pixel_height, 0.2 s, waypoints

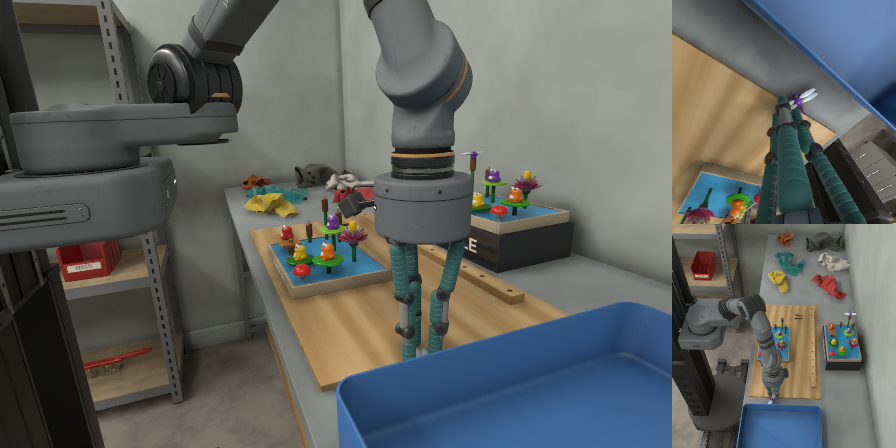R 86 256 388, 0 100 0, 13 0 -99, 20. Base. Camera 279, -1 26 96, 100 5 0

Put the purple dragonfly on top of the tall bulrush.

R416329037500500501495 B500500500
